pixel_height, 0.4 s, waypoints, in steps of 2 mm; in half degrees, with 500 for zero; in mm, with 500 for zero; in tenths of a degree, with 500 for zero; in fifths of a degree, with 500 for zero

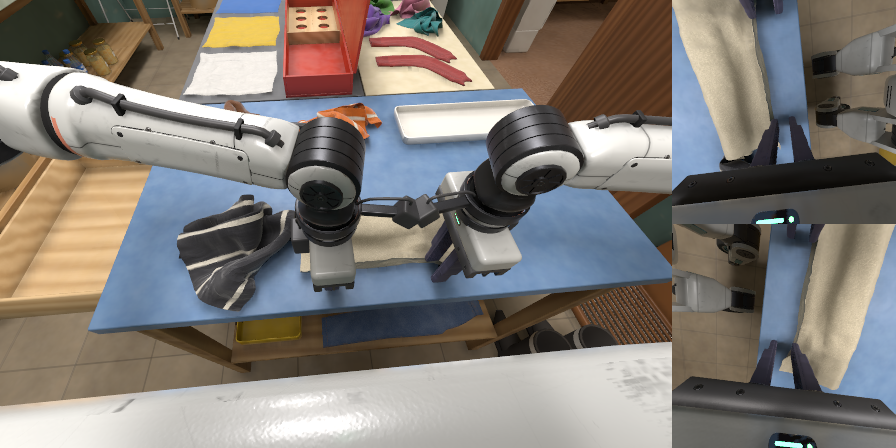R 170 426 203, -1 100 5, -10 -5 99, 27. L -8 426 185, 0 100 4, 9 4 -100, 20. Base. Head -5 56. Camera 1252, 0 83 56, 100 0 0

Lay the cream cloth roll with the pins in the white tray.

R441258425499500500513 L329264433499500500504 B500500500
